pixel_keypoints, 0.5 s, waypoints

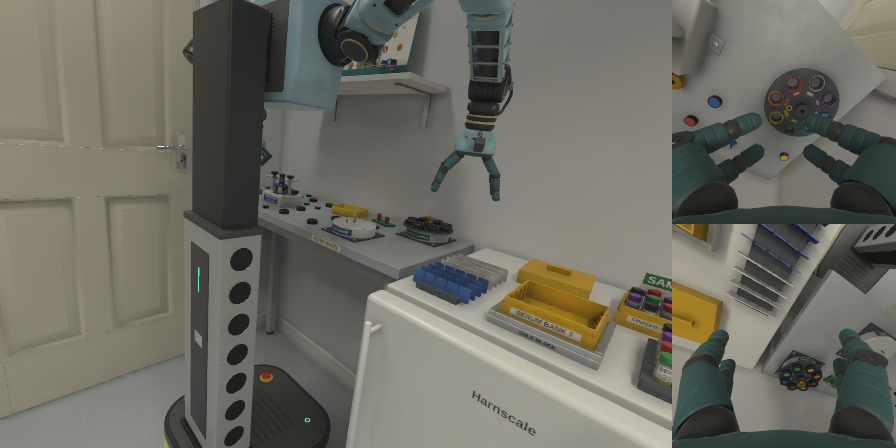R 296 -82 765, -7 91 41, -95 -18 24, 112, tips 19 -66 131, 19 66 131, -19 66 131, -19 -66 131. L -359 -254 1465, -11 94 32, -98 -16 14, 38, tips 19 26 111, 19 -28 113, -19 -28 113, -19 28 113. Base. Camera 1130, 11 -96 -25

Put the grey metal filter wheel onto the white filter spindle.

R639366498657452500598439499t500500500i500500500m500500500r500500500 L414395540409435524416435546t500490498i500511496m500511496r500489496 B501500500
